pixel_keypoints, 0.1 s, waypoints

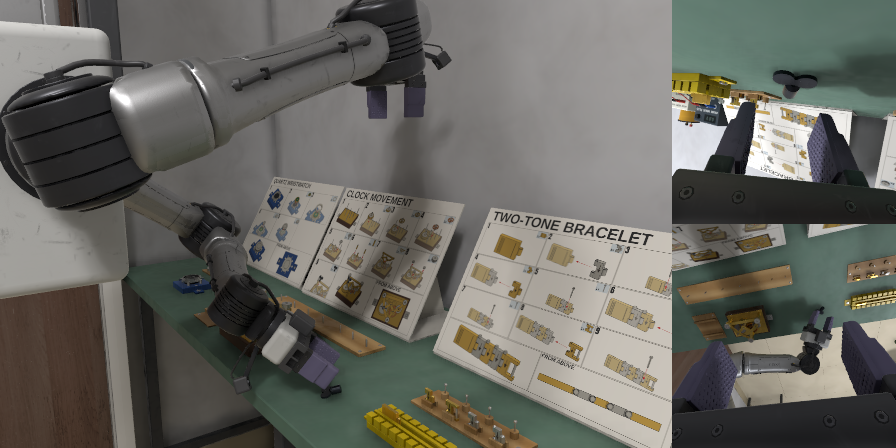R 108 -206 1000, 2 98 17, 54 14 -83, 94. L -15 229 870, 81 59 7, 3 -17 98, 49. Base. Camera 424, -2 -98 -17

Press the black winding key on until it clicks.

R558230500 L429660505 B500500500
